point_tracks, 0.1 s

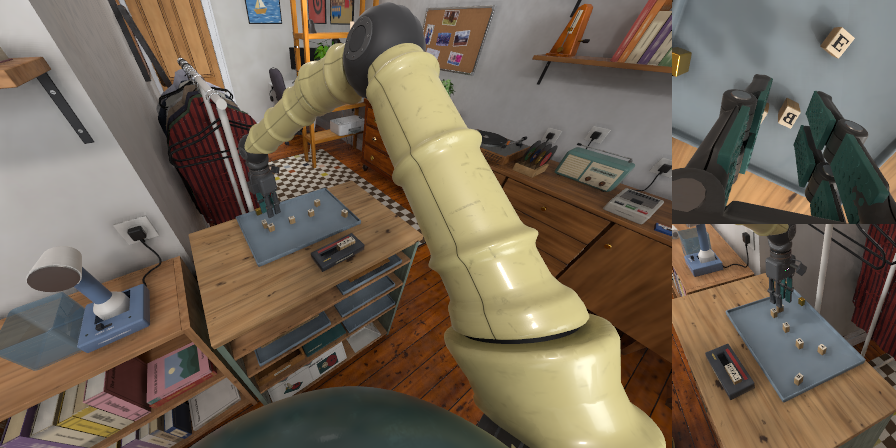R -242 -57 857, 3 74 67, 73 45 -52, 31. Camera 613, 0 -75 -66
0: (261.5, 179.3, 0.776)
1: (265.3, 204.8, 0.870)
2: (273.3, 210.5, 0.843)

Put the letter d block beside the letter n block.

0: (259.1, 183.2, 0.798)
1: (263.6, 207.2, 0.894)
2: (268.6, 214.2, 0.862)
